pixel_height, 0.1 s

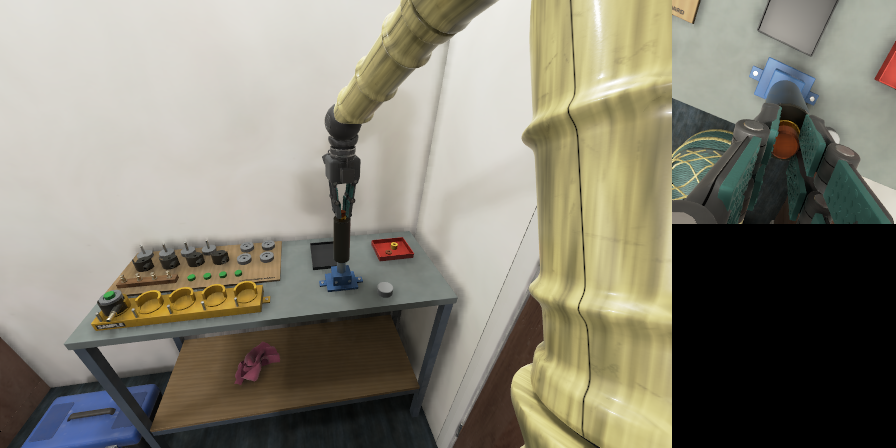R 17 344 666, 0 100 0, 96 0 28, 18. Head -25 31. Camera 618, 0 51 86, 100 0 0

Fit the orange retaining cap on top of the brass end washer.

R341208272500500500492
